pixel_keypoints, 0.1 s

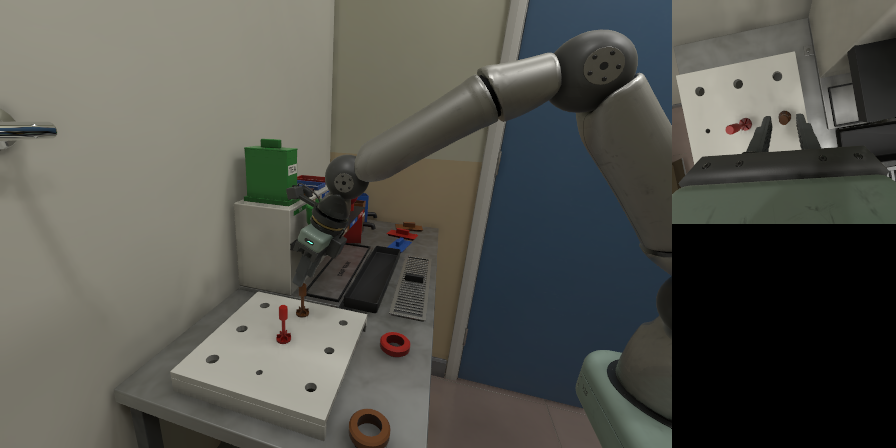R -64 103 654, -37 82 43, 40 -28 87, 35. Base. Camera 437, 3 -95 -31

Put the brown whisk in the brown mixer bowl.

R488517512 B500500500
